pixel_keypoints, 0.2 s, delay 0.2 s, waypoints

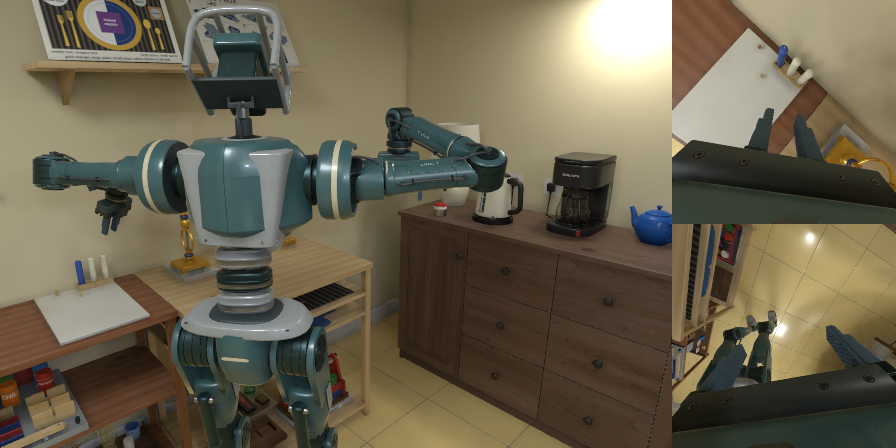R 173 -81 1270, 1 96 29, 99 4 -17, 110. L -778 18 1554, -38 82 43, 34 -31 89, 29. Base. Camera 696, -2 -96 -28

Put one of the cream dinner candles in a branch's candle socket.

R561392501537455501584457500 L277486545274517549262523551 B500500500
